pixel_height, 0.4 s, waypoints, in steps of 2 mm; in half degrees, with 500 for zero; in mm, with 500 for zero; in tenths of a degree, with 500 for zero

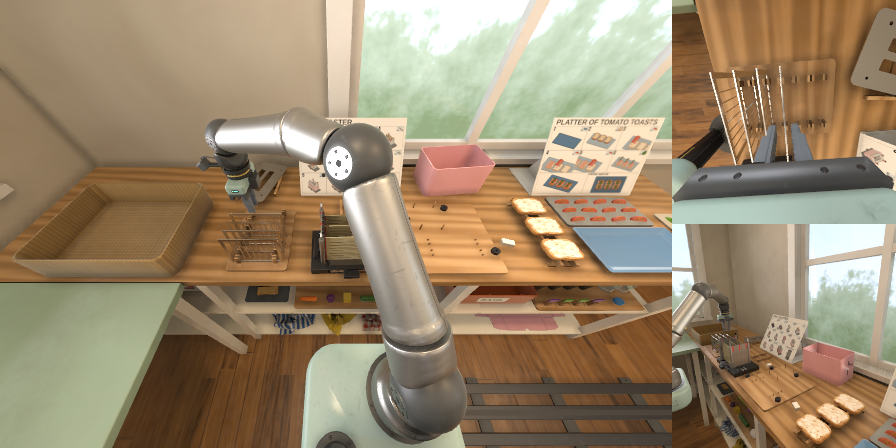R -257 491 484, 0 100 0, -1 0 100, 20. Base. Camera 1481, 0 77 64, 100 0 0

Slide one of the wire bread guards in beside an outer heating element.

R253211478500501500500 B500500500
